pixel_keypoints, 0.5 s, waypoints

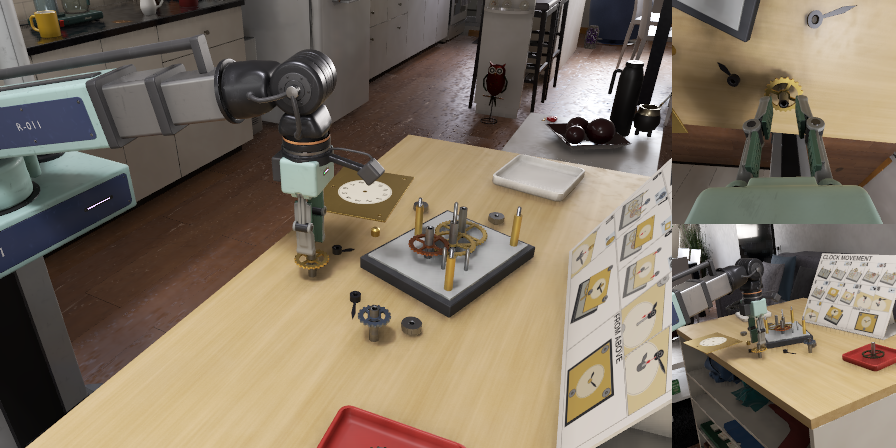R -36 20 817, 2 87 50, -34 47 -82, 27. Base. Camera 489, -1 -87 -50

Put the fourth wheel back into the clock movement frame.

R471422510 B500500500
